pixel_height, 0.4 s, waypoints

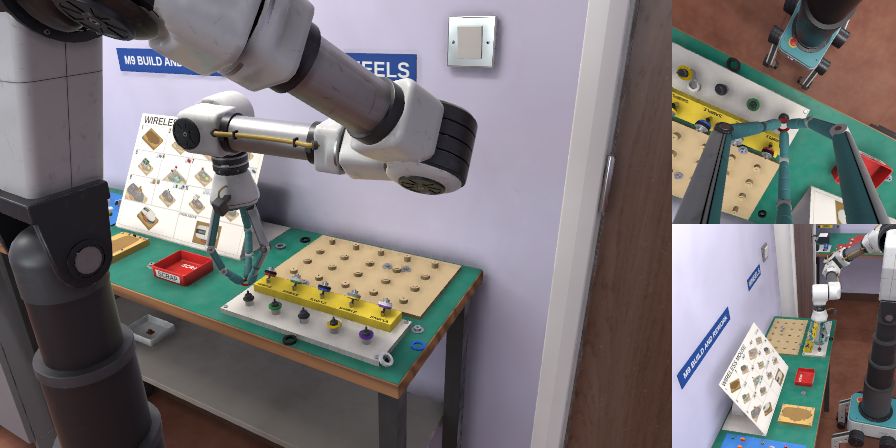R -187 476 863, 0 100 0, -81 0 58, 11, tips 0 -12 199, 10 6 199, -10 6 199. Camera 545, -2 40 92, 100 5 0

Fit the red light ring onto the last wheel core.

R245280059500500500489t500510497i487492495m514492494
